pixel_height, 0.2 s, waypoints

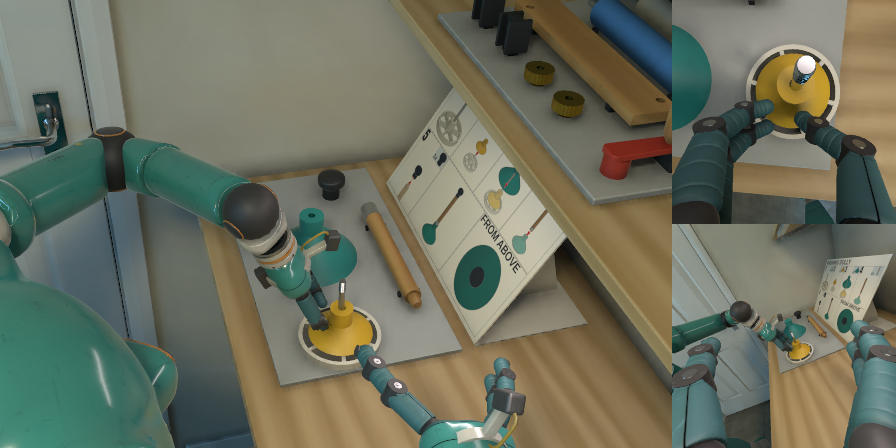R 121 640 562, -17 10 98, 94 32 13, 126, tips 0 -75 146, 12 74 147, -12 74 147. L 3 880 874, 37 91 16, 31 4 -95, 20, tips 0 19 145, 12 -18 146, -12 -18 146. Base. Camera 944, 2 63 77, 100 -3 0

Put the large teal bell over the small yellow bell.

R434368304 L316292104500500500538t500522500i500479500m500478500 B500500500
